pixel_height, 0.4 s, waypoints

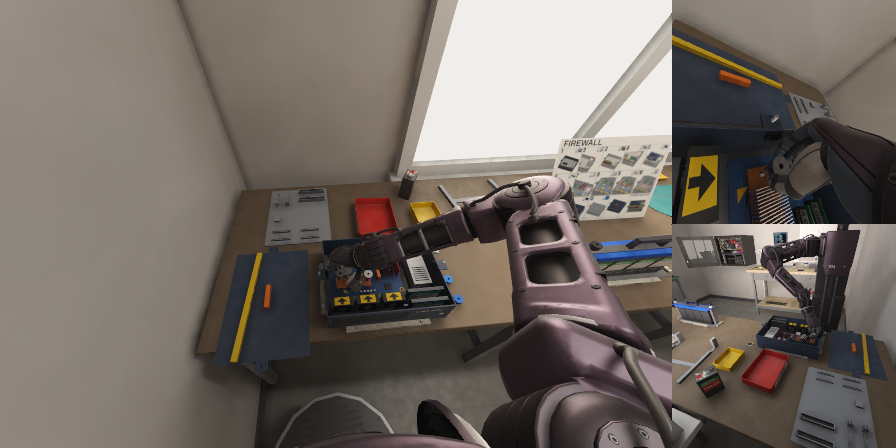R 10 585 337, 0 100 -1, -78 0 62, 18, tips 12 22 104, 20 53 105, 5 54 105, -9 36 47, -18 35 43. Base. Head -12 48. Camera 659, 0 74 67, 100 0 0

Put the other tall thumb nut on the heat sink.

R339274064500500500485t502514496i499493498m500493498r500500500l501499501 B500500500 E501503
